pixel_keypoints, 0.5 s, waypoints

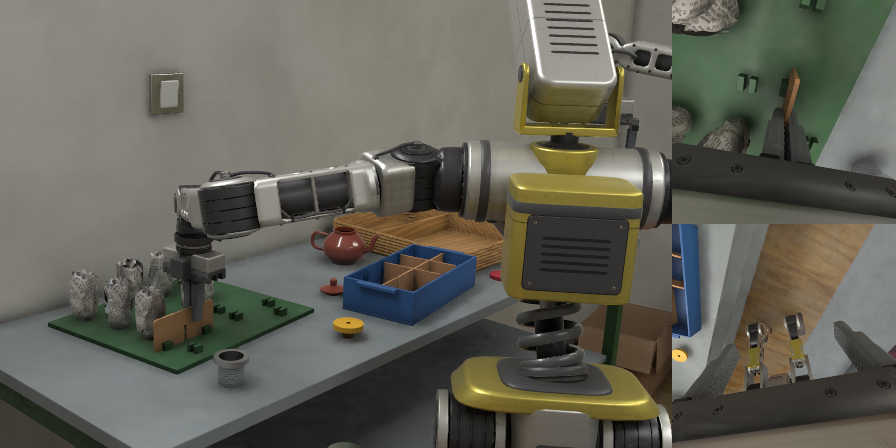R 496 -122 1649, -4 97 25, 100 6 -7, 110. L -259 163 1572, -4 97 25, 83 17 -54, 3. Base. Camera 619, 4 -97 -25

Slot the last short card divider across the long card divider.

L363501495366597496360594494 B500500500
